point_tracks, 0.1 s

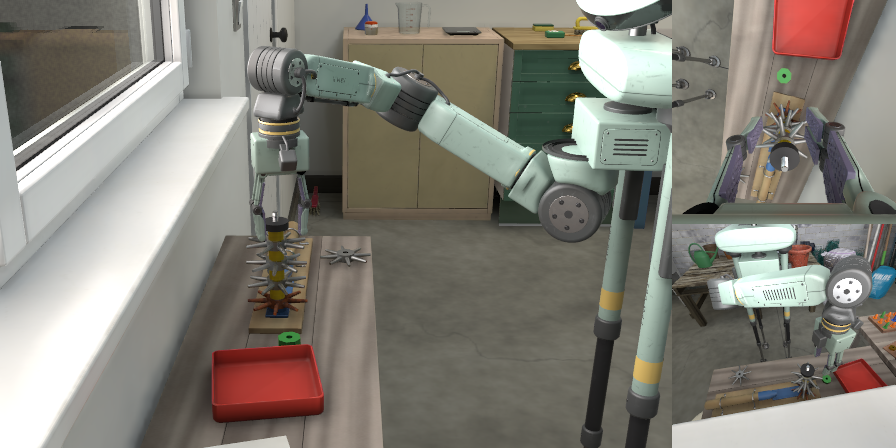R -87 1 1298, 0 94 34, -97 8 -21, 54. Base. Camera 644, 0 -94 -35
0: (278.9, 150.9, 1.257)
1: (303.6, 222.1, 1.306)
2: (257.4, 225.7, 1.290)
base: (0.000, 0.000, 0.000)

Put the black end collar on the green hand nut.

0: (274.0, 134.7, 1.283)
1: (298.6, 205.0, 1.333)
2: (253.3, 208.4, 1.317)
